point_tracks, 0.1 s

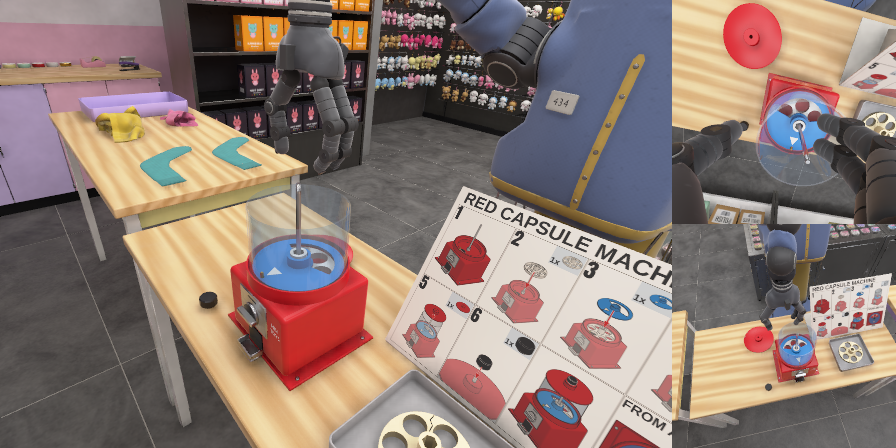R -47 -117 602, -6 88 47, 76 35 -56, 81, tips 0 -58 177, 15 46 178, -15 45 178. Camera 1243, 4 -88 -48
0: (307.6, 68.6, 0.546)
1: (283.9, 142.2, 0.630)
2: (329.1, 157.4, 0.574)
3: (0.000, -0.058, 0.177)
4: (0.015, 0.046, 0.178)
5: (-0.015, 0.045, 0.178)

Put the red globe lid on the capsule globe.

0: (310.2, 75.1, 0.568)
1: (288.3, 146.5, 0.647)
2: (329.2, 159.0, 0.601)
3: (0.000, -0.049, 0.177)
4: (0.015, 0.041, 0.178)
5: (-0.015, 0.041, 0.178)
